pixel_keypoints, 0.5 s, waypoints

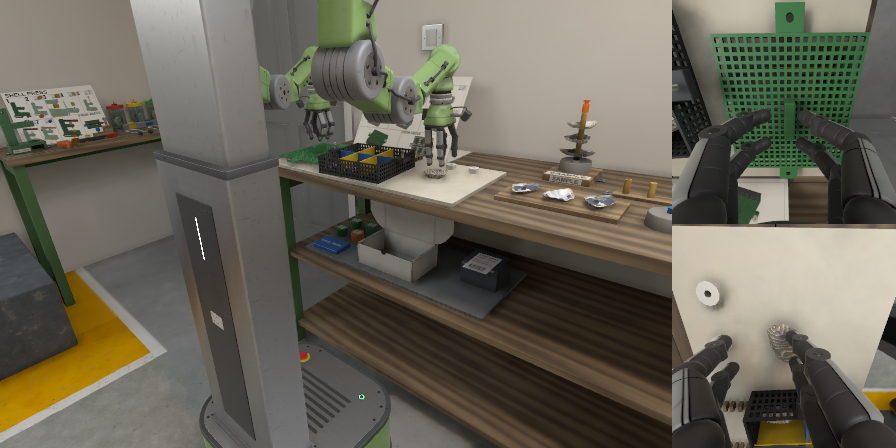R 294 -192 1169, 5 92 40, -67 33 -67, 60, tips 18 -66 146, 18 10 156, -18 14 157, -18 -64 147. L -60 -321 1475, 6 92 39, -70 -25 67, 30, tips 18 23 146, 18 -23 146, -18 -23 146, -18 23 147. Base. Camera 1180, -6 -92 -40

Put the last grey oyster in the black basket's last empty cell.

R596331499609392482580397515t500499500i500499500m500500501r500500500 L480316500t500499499i500500500m500500500r500500500 B500500500
